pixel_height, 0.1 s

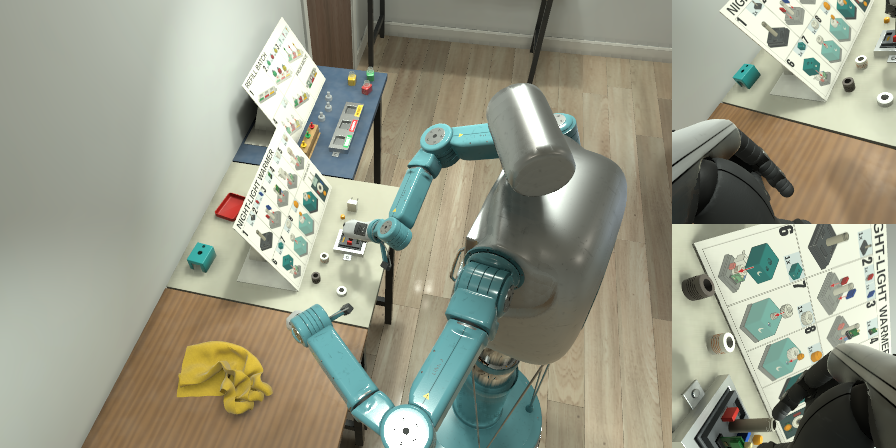R -10 1319 1044, 4 83 56, -95 -14 28, 12, tips 15 27 124, 17 66 126, 6 42 70. L -122 1223 652, 23 97 -3, 69 -19 -70, 14, tips 15 -27 125, 15 -67 125, 6 -43 74. Base. Camera 1419, -4 77 63, 100 6 0

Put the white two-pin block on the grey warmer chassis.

R358223136489498499518t500488500i498512500m500502504 L312339196t500500500i500500500m500500500
